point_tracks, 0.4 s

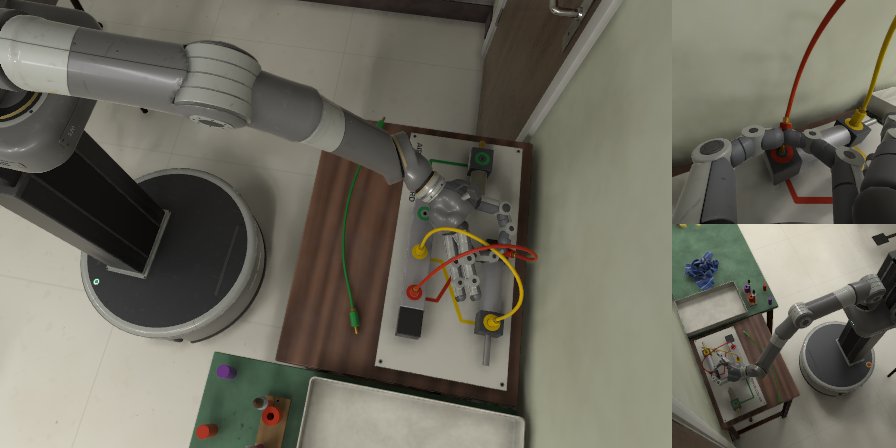R 331 47 957, 78 63 5, -60 76 -26, 0, tips 0 -12 158, 30 124 157, 0 7 160, -30 124 157. Camera 1008, -3 -34 -94
0: (457.2, 208.5, 0.951)
1: (506.5, 243.1, 0.960)
2: (501.4, 251.0, 0.955)
3: (0.000, -0.012, 0.158)
4: (0.030, 0.124, 0.157)
5: (0.000, 0.007, 0.160)
6: (-0.030, 0.124, 0.157)

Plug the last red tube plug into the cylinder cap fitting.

0: (454.7, 211.3, 0.964)
1: (503.4, 245.4, 0.973)
2: (498.3, 253.2, 0.968)
3: (0.000, -0.003, 0.153)
4: (0.030, 0.111, 0.168)
5: (0.000, -0.008, 0.151)
6: (-0.030, 0.112, 0.167)
